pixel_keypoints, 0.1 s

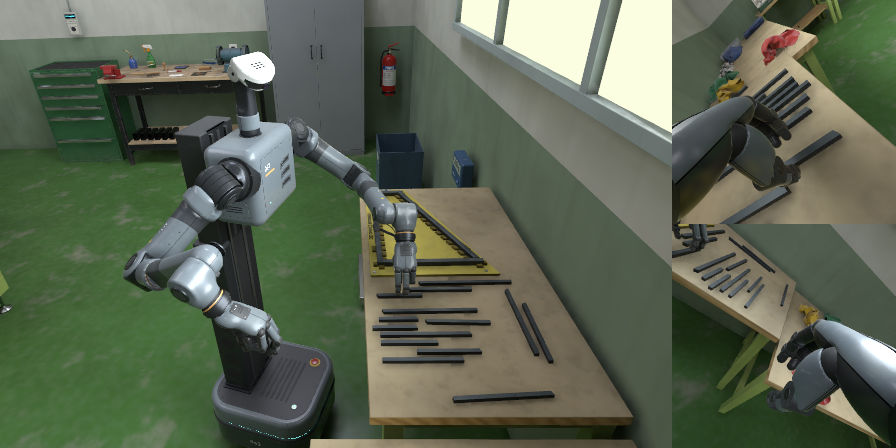R -173 275 990, 9 86 50, 99 -1 -16, 41, tips 17 18 124, 26 76 125, 6 76 125, -13 41 66. L 199 191 1367, 4 89 46, 3 -46 89, 36, tips 16 -20 124, 26 -73 125, 6 -73 125, -13 -40 67. Base. Camera 909, -4 -86 -51

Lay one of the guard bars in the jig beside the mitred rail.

R413620500409680501437682499t500500499i500501500r500500500 L564544502562587498564599505t500494500i499506500m500505500r500500500 B500500500
